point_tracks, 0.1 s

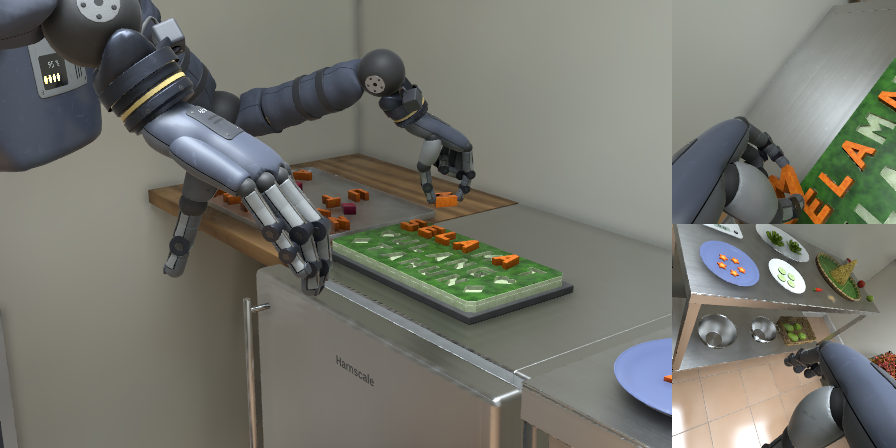R -72 34 759, 2 95 30, 98 5 -20, 96, tips 15 -12 123, 21 106 124, 4 106 125, -13 107 122, -28 104 102. L 176 -48 1528, 1 96 29, -97 7 -21, 19, tips 15 -23 124, 15 -69 125, 7 -45 63, -10 -42 56, -22 -41 51. Base. Camera 510, -2 -95 -30
0: (237.0, 116.6, 0.723)
1: (175.0, 262.1, 0.771)
2: (315.3, 270.3, 0.747)
3: (0.015, -0.012, 0.123)
4: (0.021, 0.106, 0.124)
5: (0.004, 0.106, 0.125)
6: (-0.013, 0.107, 0.122)
7: (-0.028, 0.104, 0.102)
10: (447.3, 118.6, 1.492)
11: (433.7, 193.7, 1.523)
12: (456.9, 192.1, 1.532)
13: (0.015, -0.023, 0.124)
14: (0.015, -0.069, 0.125)
15: (0.007, -0.045, 0.063)
16: (-0.010, -0.042, 0.056)
17: (-0.022, -0.041, 0.051)
base: (0.000, 0.000, 0.000)

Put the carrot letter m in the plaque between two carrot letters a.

0: (236.9, 116.8, 0.723)
1: (175.0, 262.2, 0.771)
2: (315.3, 270.4, 0.747)
10: (467.0, 127.6, 1.447)
11: (457.6, 204.8, 1.478)
12: (471.2, 203.2, 1.486)
13: (0.016, -0.035, 0.121)
14: (0.017, -0.058, 0.123)
17: (-0.021, -0.041, 0.052)
